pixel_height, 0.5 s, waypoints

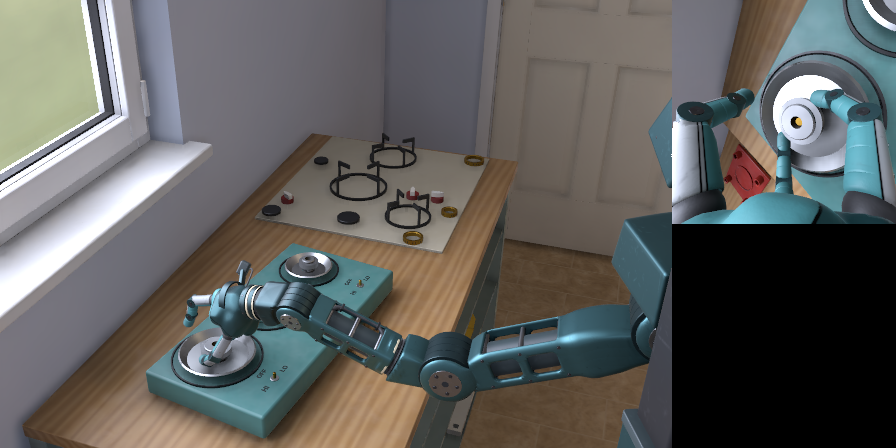R -243 904 1167, -54 79 30, 71 62 -34, 69, tips 0 -47 153, 38 22 153, -33 19 153. Base. Camera 1004, 0 49 87, 100 1 0

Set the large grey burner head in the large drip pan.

R208339099500500500504t500497500i501500500m499500500 B500500500
